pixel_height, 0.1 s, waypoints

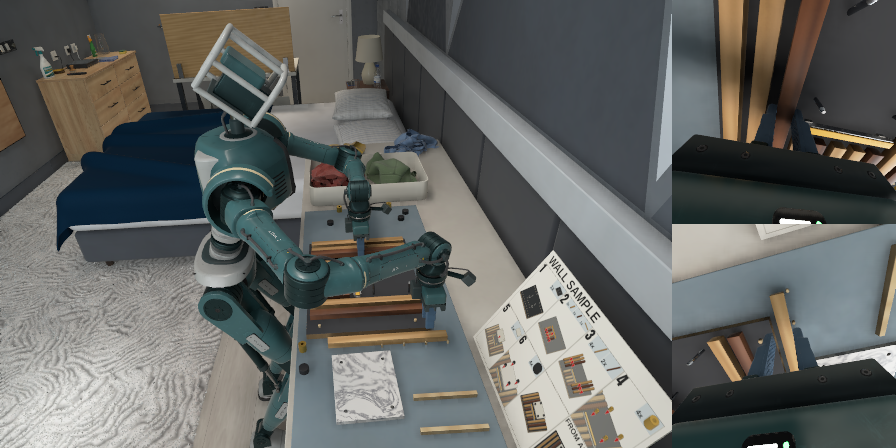R 186 774 788, 0 100 0, 4 0 -100, 26. L 36 796 1119, 0 100 0, 3 0 -100, 21. Base. Camera 858, -3 53 85, 100 5 0

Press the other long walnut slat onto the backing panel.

R427317084500501501500 L360249062500501500479 B500500500
